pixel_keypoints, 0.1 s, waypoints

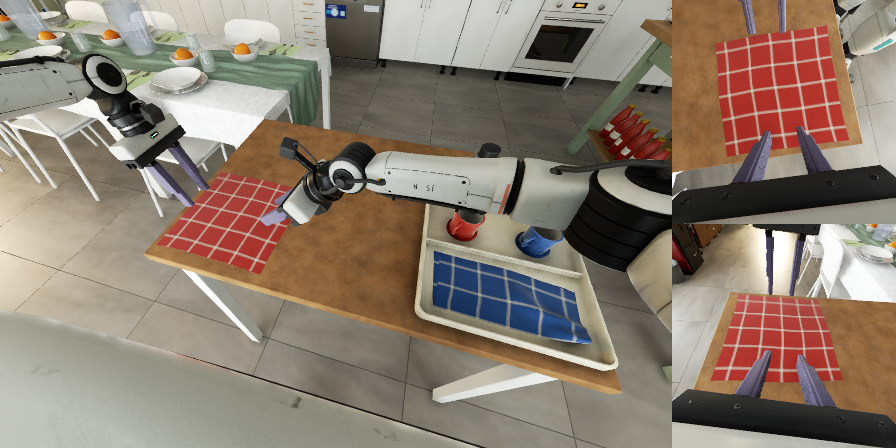R -140 -29 572, -64 21 74, 41 -71 57, 47. L -339 -75 609, 24 66 71, -29 75 -60, 47. Base. Head 14 52. Camera 479, 0 -62 -78

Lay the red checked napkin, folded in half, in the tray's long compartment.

R467463518430500515446470514 L326395518352472516370444515 B500500500 E501499
